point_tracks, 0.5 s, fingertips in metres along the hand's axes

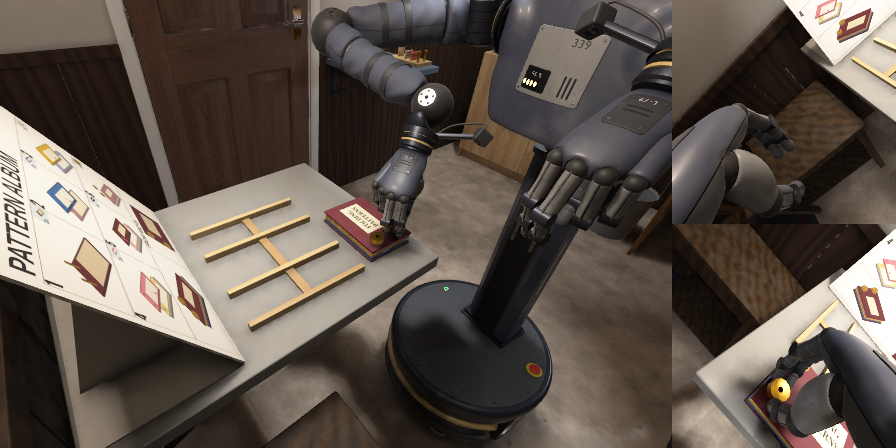R 119 1 667, -3 79 61, -55 50 -67, 18, tips 14 30 124, 24 63 125, 6 64 125, -10 43 56, -22 42 51. L 226 -2 368, -4 79 61, 86 -29 42, 34, tips 15 -23 125, 24 -71 126, 6 -71 126, -10 -40 66, -21 -39 60. Base. Camera 451, 4 -79 -61
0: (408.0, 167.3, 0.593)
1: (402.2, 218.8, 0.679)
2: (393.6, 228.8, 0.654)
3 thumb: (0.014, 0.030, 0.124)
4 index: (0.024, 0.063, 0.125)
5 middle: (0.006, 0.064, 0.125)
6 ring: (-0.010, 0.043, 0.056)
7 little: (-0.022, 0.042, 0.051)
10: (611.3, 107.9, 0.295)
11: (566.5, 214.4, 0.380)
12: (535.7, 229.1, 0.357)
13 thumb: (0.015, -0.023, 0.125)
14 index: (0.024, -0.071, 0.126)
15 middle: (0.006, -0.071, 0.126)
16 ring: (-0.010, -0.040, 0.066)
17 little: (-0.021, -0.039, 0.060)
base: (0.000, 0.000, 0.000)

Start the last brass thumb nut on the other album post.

0: (408.0, 168.5, 0.594)
1: (403.8, 225.1, 0.667)
2: (391.7, 224.3, 0.668)
3 thumb: (0.017, 0.043, 0.120)
4 index: (0.023, 0.055, 0.123)
5 middle: (0.006, 0.059, 0.124)
6 ring: (-0.010, 0.043, 0.055)
7 little: (-0.021, 0.041, 0.052)
10: (611.4, 108.1, 0.294)
11: (566.4, 214.7, 0.379)
12: (535.5, 229.5, 0.356)
13 thumb: (0.015, -0.022, 0.125)
